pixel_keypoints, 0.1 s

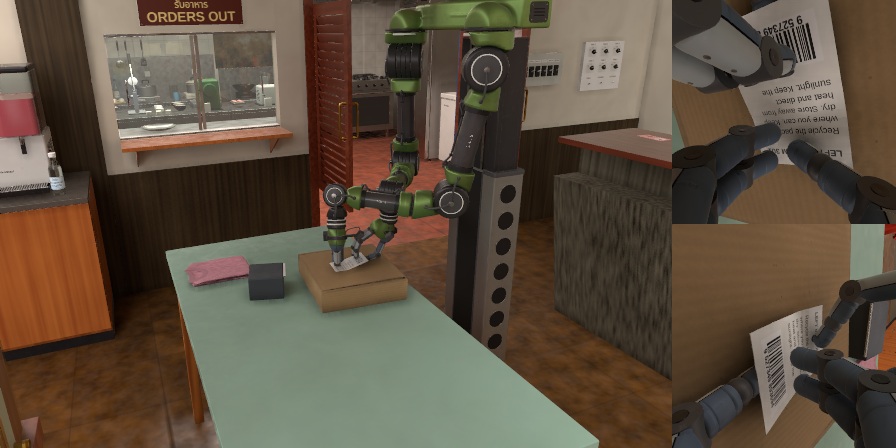R 78 104 1766, -66 75 5, -69 -58 -43, 14, tips 0 -18 146, 12 13 146, -12 14 147. L 6 119 1754, 3 70 71, 0 71 -70, 5, tips 0 11 145, 12 -11 147, -12 -11 147. Base. Camera 805, -2 -94 -34

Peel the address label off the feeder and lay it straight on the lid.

R548503500526547499521540501t500501500i500501500m500500500 L500516501501560499501549502t500509503i500500500m500500500
